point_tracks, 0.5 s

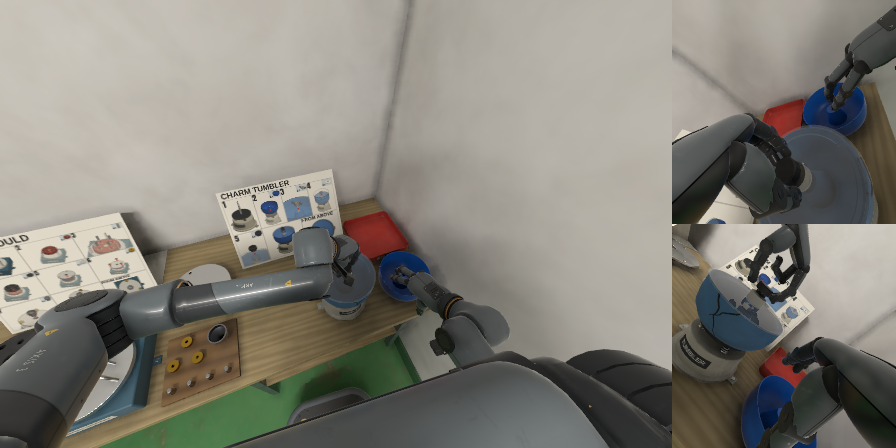R 207 198 647, -7 38 92, -50 -81 30, 96, tips 17 -13 122, 29 106 123, 6 107 125, -13 40 67. L 25 119 632, -2 67 74, -58 60 -55, 37, tips 17 -20 123, 26 -74 125, 6 -74 125, -13 -40 65. Base. Head -14 49. Camera 770, 0 -66 -75
0: (425.0, 286.9, 0.536)
1: (418.9, 310.4, 0.630)
2: (395.0, 274.0, 0.664)
3: (0.017, -0.013, 0.122)
4: (0.029, 0.106, 0.123)
5: (0.006, 0.107, 0.125)
6: (-0.013, 0.040, 0.067)
10: (346.1, 239.1, 0.543)
11: (338.1, 272.6, 0.616)
12: (349.4, 258.4, 0.647)
13: (0.017, -0.020, 0.123)
14: (0.026, -0.074, 0.125)
15: (0.006, -0.074, 0.125)
16: (-0.013, -0.040, 0.065)
base: (0.000, 0.000, 0.000)
head: (-0.251, 0.848)

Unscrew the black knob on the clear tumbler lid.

0: (425.5, 286.9, 0.536)
1: (419.3, 310.3, 0.630)
2: (395.5, 274.0, 0.664)
4: (0.029, 0.106, 0.124)
10: (345.4, 238.1, 0.542)
11: (333.4, 264.5, 0.631)
12: (353.7, 264.2, 0.632)
16: (-0.013, -0.040, 0.066)
